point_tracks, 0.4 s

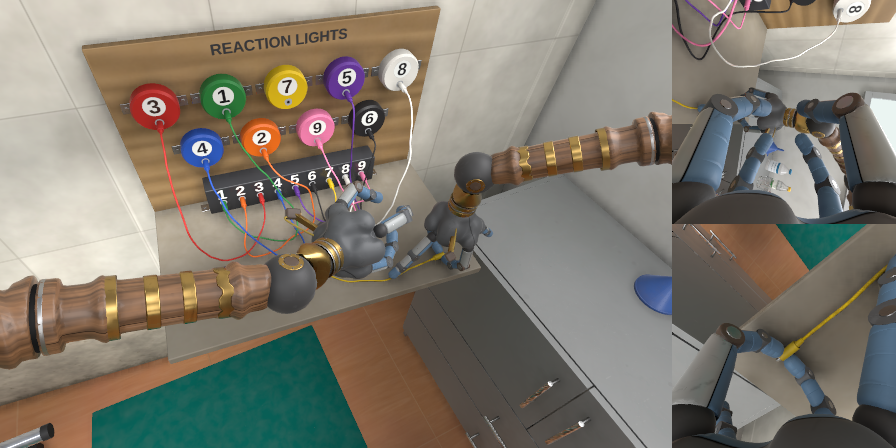R 263 80 1018, -4 64 77, -45 -70 56, 9, tips 0 -14 163, 144 0 160, 0 14 163, -146 0 158. L 90 -13 777, 56 -33 76, -38 -92 -12, 55, tips 0 37 179, 37 0 178, 0 -37 179, -38 0 179. Base. Camera 821, 4 -64 -77
0: (452.9, 224.6, 0.926)
1: (443.7, 259.5, 1.010)
2: (436.9, 251.0, 1.026)
3: (0.000, -0.014, 0.163)
4: (0.144, 0.000, 0.160)
5: (0.000, 0.014, 0.163)
6: (-0.146, 0.000, 0.158)
10: (348.7, 239.4, 0.685)
11: (374.9, 198.2, 0.772)
12: (389.4, 234.3, 0.781)
13: (0.000, 0.037, 0.179)
14: (0.037, 0.000, 0.178)
15: (0.000, -0.037, 0.179)
16: (-0.038, 0.000, 0.179)
base: (0.000, 0.000, 0.000)

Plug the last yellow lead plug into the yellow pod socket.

0: (453.6, 223.8, 0.923)
1: (443.4, 257.7, 1.010)
2: (438.6, 251.7, 1.021)
3: (0.000, -0.005, 0.157)
4: (0.134, 0.000, 0.168)
5: (0.000, 0.001, 0.153)
6: (-0.134, 0.000, 0.167)
10: (348.7, 239.3, 0.686)
11: (374.8, 198.1, 0.772)
12: (389.4, 234.3, 0.781)
13: (0.000, 0.036, 0.179)
14: (0.037, 0.000, 0.179)
15: (0.000, -0.038, 0.178)
